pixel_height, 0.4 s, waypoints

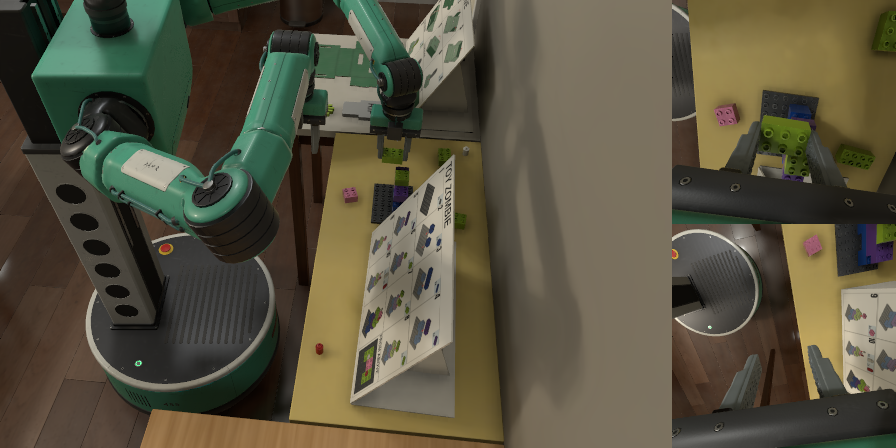R -75 782 889, 0 100 1, 99 0 -12, 51. L 128 937 1035, -1 100 0, 99 1 -15, 47. Camera 1061, 0 75 66, 100 0 0

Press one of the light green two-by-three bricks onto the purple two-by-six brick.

R298144280 L397157126500494500490
